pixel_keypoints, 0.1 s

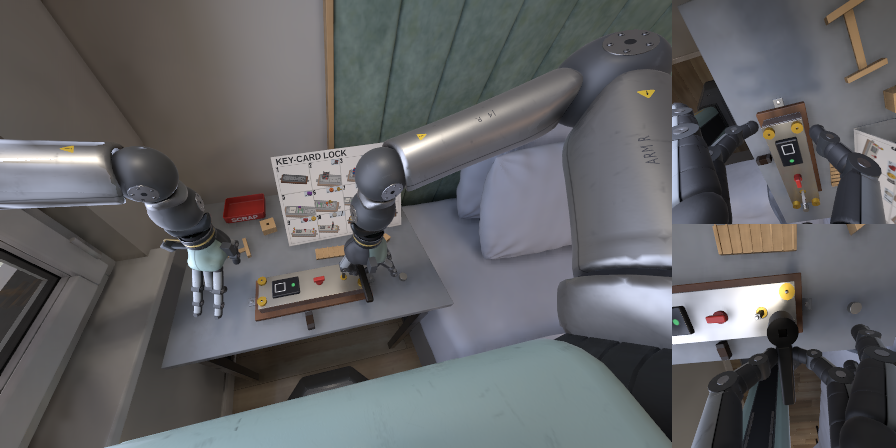R 64 117 568, 1 61 79, 98 -15 11, 11, tips 0 -14 143, 23 81 144, 0 14 146, -23 80 144. L -263 122 552, 0 64 77, 13 -76 63, 59, tips 0 39 145, 23 -100 131, 0 -38 147, -23 -99 132. Base. Camera 656, 0 -64 -77

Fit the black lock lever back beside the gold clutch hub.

R517540474510580476518578474t500529483i500497501m500456469r500498501 L372531500401549504385597495t500500500i500497497r500497497 B500500500
